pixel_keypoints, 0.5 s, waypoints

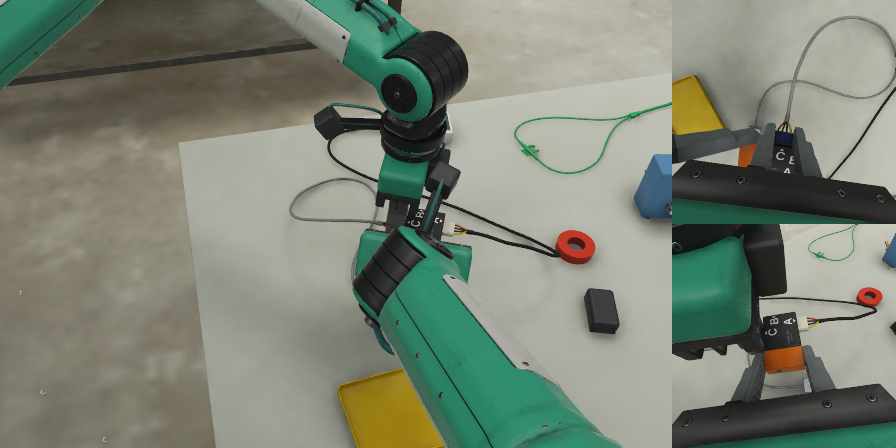R 96 30 783, 17 -9 98, 97 17 -16, 44. L 73 -3 816, -6 68 73, 23 -70 68, 21. Camera 719, 1 -68 -73

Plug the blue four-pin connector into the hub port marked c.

R569557503550527501596538505 L574380497563487488560504506
